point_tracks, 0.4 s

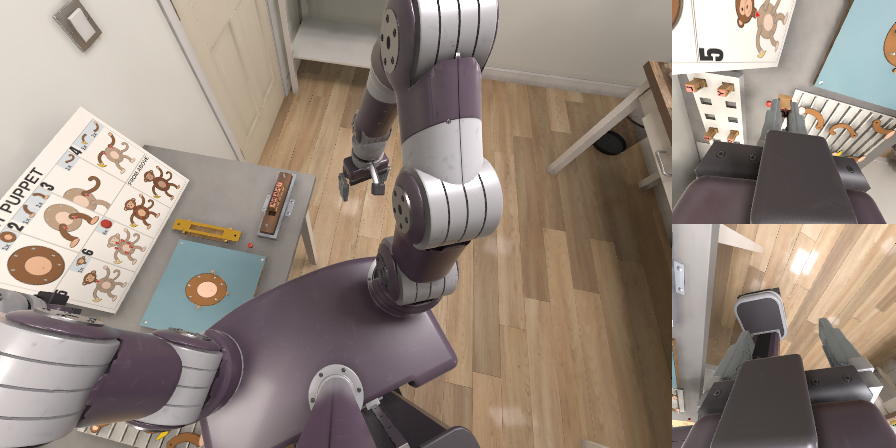R 69 -94 744, 0 42 91, 92 -37 17, 94. L -550 216 615, -1 42 91, 99 10 -3, 13. Base. Camera 762, 0 -42 -91
0: (365.4, 158.8, 0.635)
1: (341.3, 194.8, 0.735)
2: (380.3, 179.8, 0.754)
10: (28.6, 315.5, 0.506)
11: (89.5, 323.2, 0.614)
12: (75.0, 321.5, 0.615)
base: (0.000, 0.000, 0.000)

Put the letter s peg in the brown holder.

0: (365.5, 158.7, 0.636)
1: (341.4, 194.7, 0.735)
2: (380.3, 179.8, 0.754)
10: (83.3, 280.5, 0.532)
11: (130.2, 293.4, 0.640)
12: (121.8, 292.2, 0.641)
